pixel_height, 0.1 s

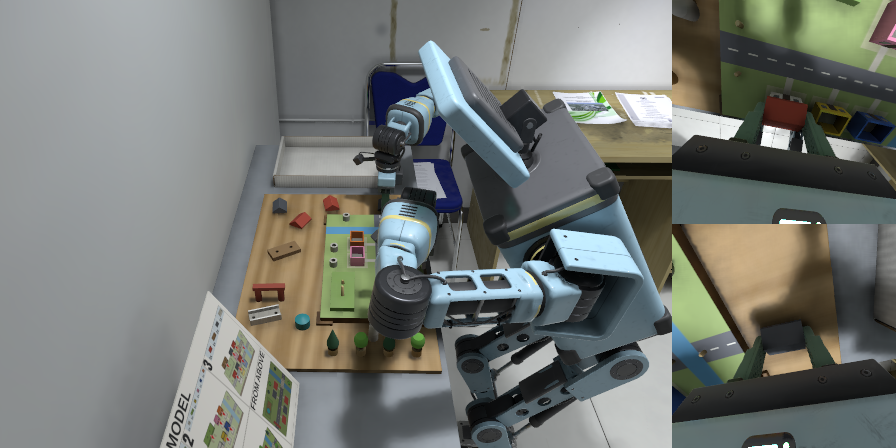R 135 922 1327, -1 100 0, 11 0 99, 51. L 166 883 966, 0 100 0, 3 0 100, 51. Base. Camera 952, -1 60 80, 100 1 0

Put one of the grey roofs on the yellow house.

R384202030500500500495 L409276068500500500515
